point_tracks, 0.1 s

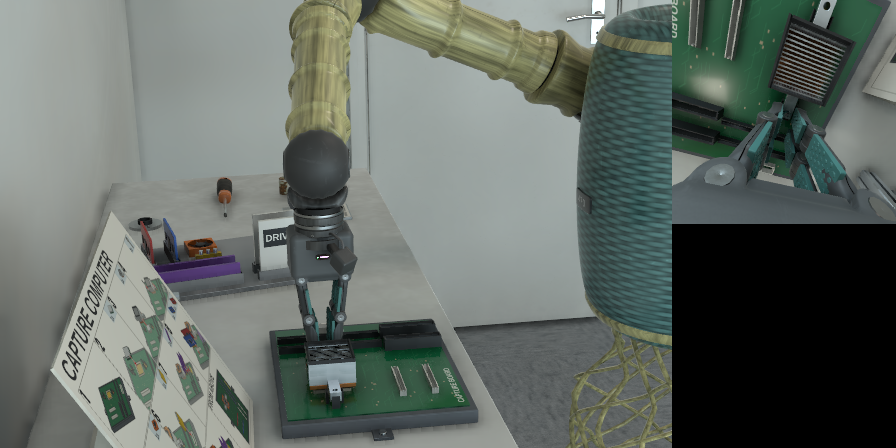R -17 145 1384, 3 95 31, -99 7 -13, 15. Camera 626, -3 -95 -31
0: (318.9, 246.9, 1.348)
1: (335.1, 331.9, 1.387)
2: (309.0, 334.3, 1.382)

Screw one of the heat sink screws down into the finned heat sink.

0: (314.2, 247.6, 1.345)
1: (328.5, 330.6, 1.391)
2: (306.5, 337.4, 1.372)
